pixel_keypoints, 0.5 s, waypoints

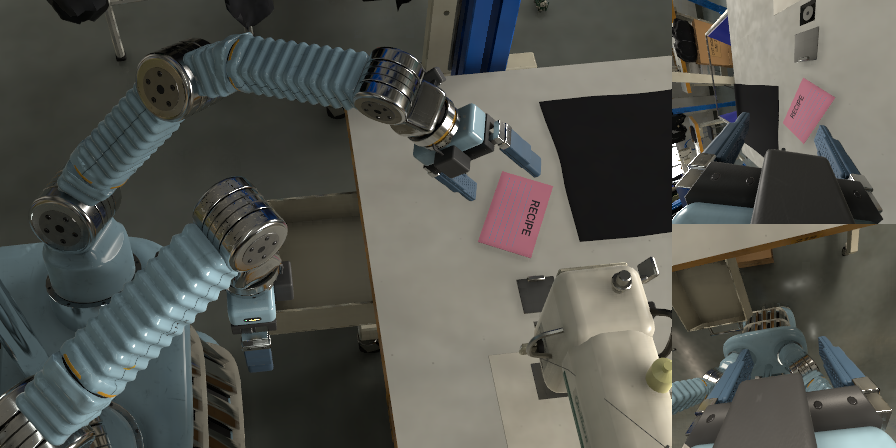R -93 116 1152, 0 52 86, 11 85 -52, 94. L 217 -63 1302, 69 46 56, -71 28 65, 94. Camera 1964, -1 -52 -85

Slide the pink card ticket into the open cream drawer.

R412573500417582500424712500 L641374534669467523731437514
